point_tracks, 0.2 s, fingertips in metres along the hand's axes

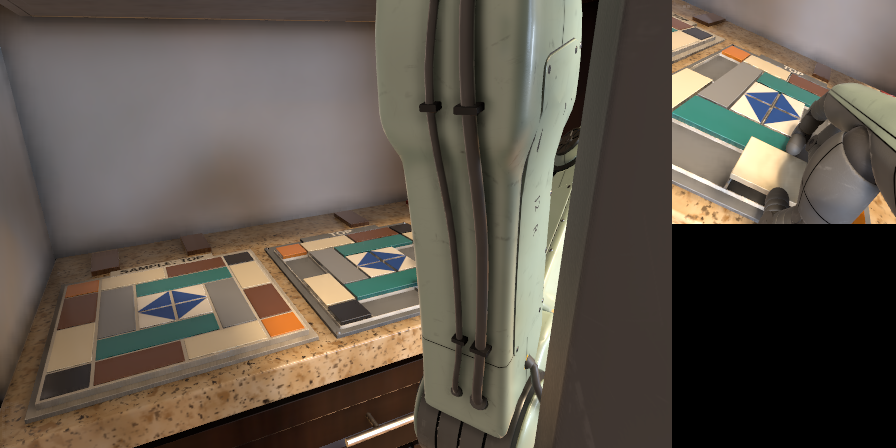R 181 78 704, -28 91 31, -41 -41 81, 26, tips 22 25 129, 23 86 131, 8 54 76, -14 52 67. Base. Camera 341, -3 -95 -32
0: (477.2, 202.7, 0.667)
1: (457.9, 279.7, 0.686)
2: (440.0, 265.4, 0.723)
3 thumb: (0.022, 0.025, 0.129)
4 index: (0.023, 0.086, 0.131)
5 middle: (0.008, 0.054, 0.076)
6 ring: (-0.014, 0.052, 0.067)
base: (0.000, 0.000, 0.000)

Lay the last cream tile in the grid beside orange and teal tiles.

0: (477.2, 203.7, 0.668)
1: (454.7, 278.1, 0.693)
2: (442.9, 268.6, 0.717)
3 thumb: (0.022, 0.035, 0.125)
4 index: (0.024, 0.075, 0.127)
6 ring: (-0.014, 0.051, 0.068)
